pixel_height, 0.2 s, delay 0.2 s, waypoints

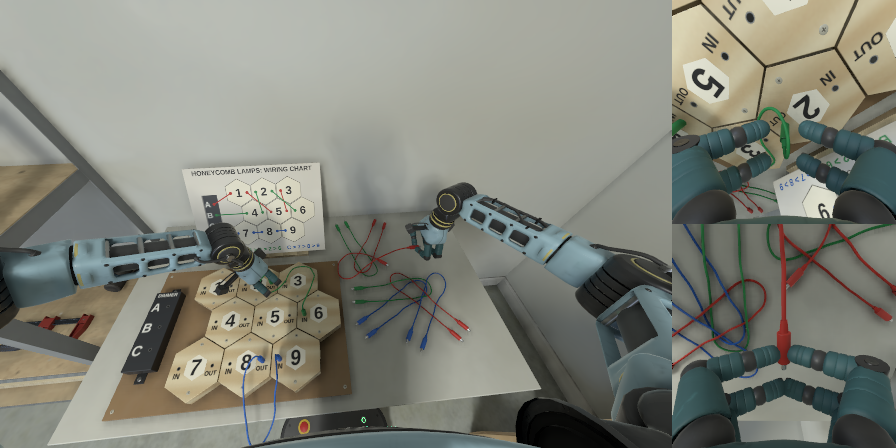R 262 578 412, -12 99 4, -18 -6 98, 5, tips 19 -10 107, 19 11 108, -19 5 107, -19 -5 107. L -206 595 311, 13 98 12, -76 2 64, 24, tips 19 20 109, 19 -20 109, -19 -20 109, -19 20 109. Base. Head -5 48. Camera 670, 0 74 67, 100 0 0

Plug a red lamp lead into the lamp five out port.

R426234165505502528495t500507495i500488492m500491492r500509492 L261271127500500499499t500499500i500500500m500499500r500500500 B499500500
